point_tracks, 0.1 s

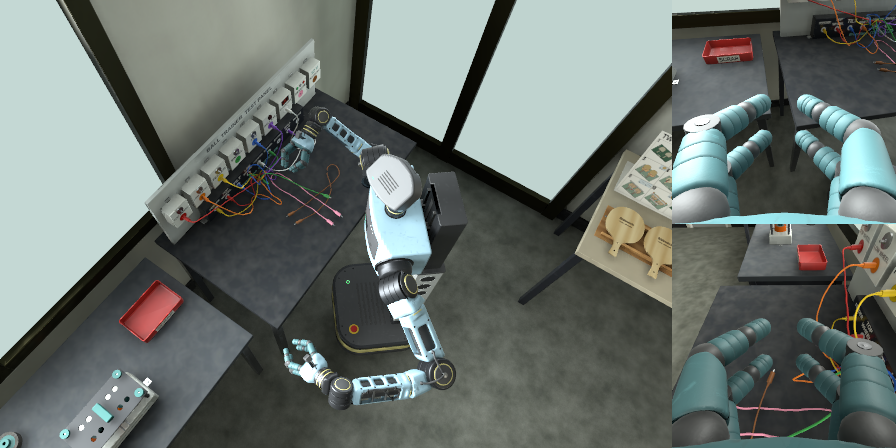R -176 -219 1763, -52 86 2, -83 -51 23, 21, tips 19 -19 131, 19 19 132, -19 19 131, -19 -19 131. L -132 394 1453, -66 -38 64, 69 -63 34, 21, tips 19 19 131, 19 -19 131, -19 -19 131, -19 19 131. Base. Camera 1731, 3 -45 -89
0: (304.9, 137.9, 1.760)
1: (293.0, 167.8, 1.758)
2: (284.2, 162.5, 1.767)
3: (0.019, -0.019, 0.131)
4: (0.019, 0.019, 0.132)
5: (-0.019, 0.019, 0.131)
6: (-0.019, -0.019, 0.131)
10: (317.3, 371.6, 1.376)
11: (297.4, 344.4, 1.460)
12: (287.8, 354.0, 1.446)
13: (0.019, 0.019, 0.131)
14: (0.019, -0.019, 0.131)
15: (-0.019, -0.019, 0.131)
16: (-0.019, 0.019, 0.131)
base: (0.000, 0.000, 0.000)

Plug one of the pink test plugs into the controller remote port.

0: (305.4, 139.0, 1.765)
1: (295.3, 169.5, 1.765)
2: (286.2, 164.8, 1.775)
5: (-0.019, 0.020, 0.131)
10: (317.2, 371.8, 1.376)
11: (297.5, 344.5, 1.460)
12: (287.7, 354.2, 1.446)
